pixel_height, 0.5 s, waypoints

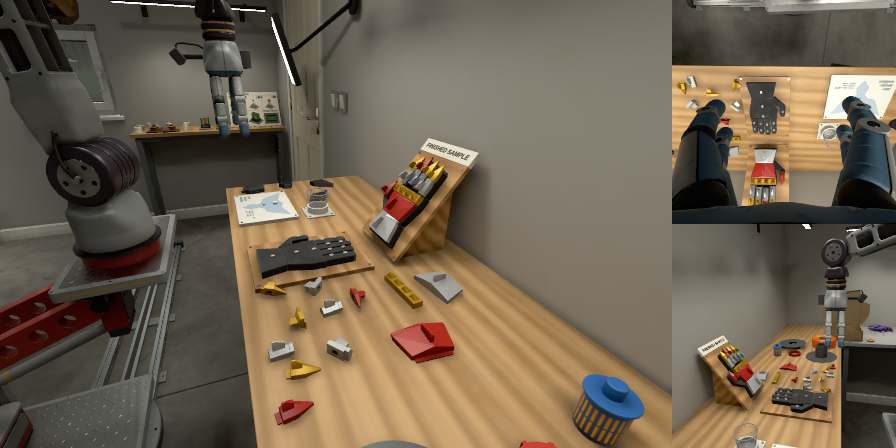R -218 94 687, 0 100 0, -36 0 93, 126, tips 18 -74 147, 18 74 147, -18 74 147, -18 -74 147. Base. Camera 409, 0 43 91, 100 0 0

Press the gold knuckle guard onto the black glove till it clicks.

R255123319500528499495t500505500i500495500m500495500r500505500 B500500500
